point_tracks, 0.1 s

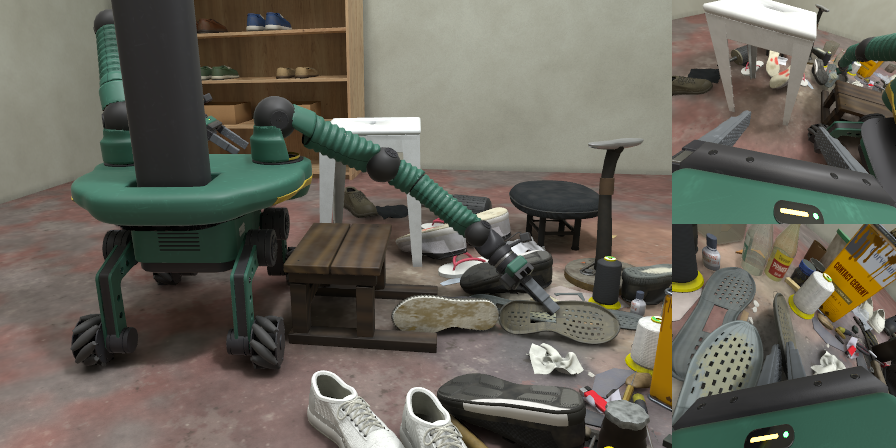R 535 209 1355, 60 71 -37, -16 -35 -92, 11. L -319 -252 1807, 83 55 11, -9 32 -94, 110. Base. Camera 687, -3 -95 -30
0: (516.0, 271.7, 1.399)
1: (549.9, 308.8, 1.369)
2: (552.4, 306.3, 1.341)
10: (207.4, 126.2, 1.794)
11: (233.4, 150.5, 1.745)
12: (243.3, 143.2, 1.868)
base: (0.000, 0.000, 0.000)

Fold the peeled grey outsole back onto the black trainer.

0: (517.2, 270.3, 1.396)
1: (550.5, 308.0, 1.365)
2: (552.6, 305.8, 1.338)
10: (207.3, 126.3, 1.794)
11: (233.4, 150.5, 1.746)
12: (243.3, 143.2, 1.868)
